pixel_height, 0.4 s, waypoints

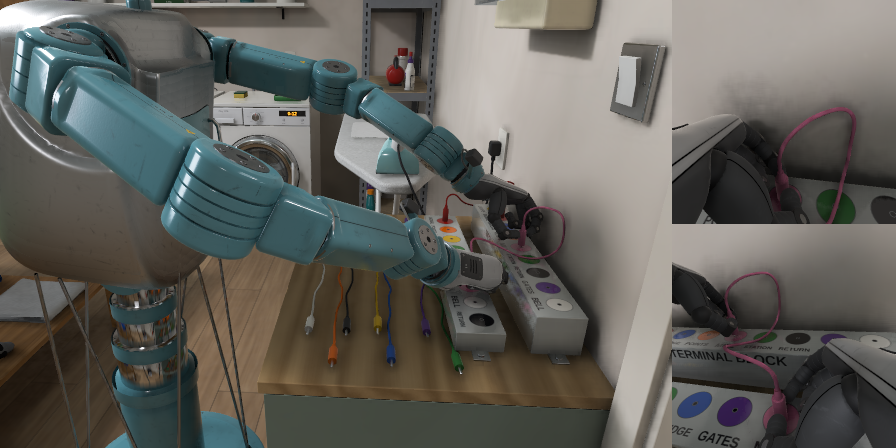R 223 399 732, 12 70 71, 99 -1 -16, 8, tips 18 30 107, 18 63 108, 6 43 70. L 336 358 816, 26 80 -54, -90 0 -43, 7, tips 19 -31 105, 18 -63 107, 7 -43 68. Base. Camera 436, 0 37 93, 100 0 0

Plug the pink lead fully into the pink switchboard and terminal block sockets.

R469283037500500500499t499501500i500500500m500501504 L522240077500500500495t499495501i501505500m499500506
